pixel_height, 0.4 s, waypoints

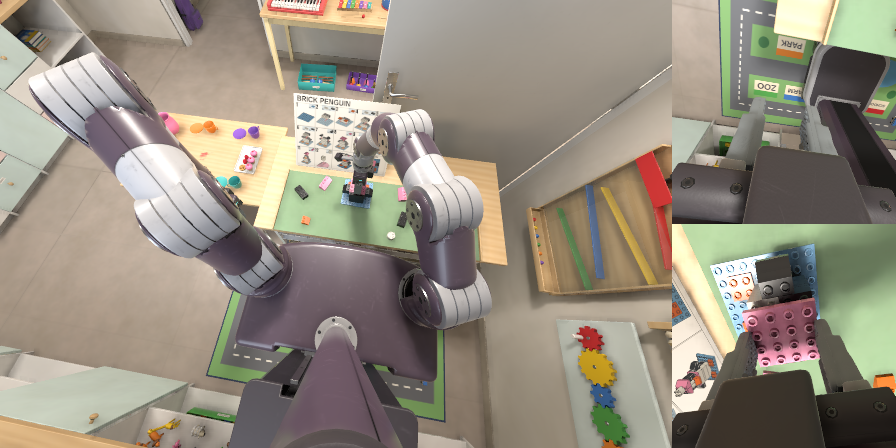R 92 785 475, 0 100 0, -19 0 -98, 57. L -334 690 293, 0 100 0, 99 0 -17, 36. Base. Camera 898, 0 93 36, 100 0 0

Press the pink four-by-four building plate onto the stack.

R357185100500499500490 B500500500
